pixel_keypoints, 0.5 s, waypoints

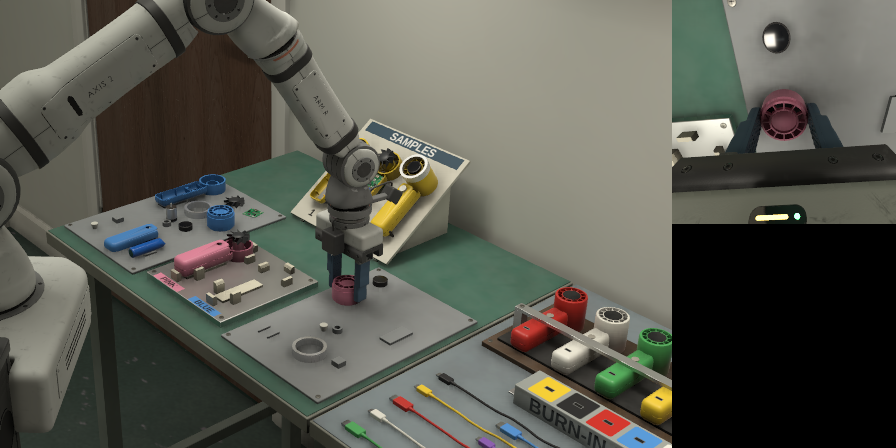R 19 102 1828, -2 89 45, 67 35 -66, 50. Base. Camera 942, 2 -89 -45

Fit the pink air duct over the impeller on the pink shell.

R510482498495569497521592499 B500500500
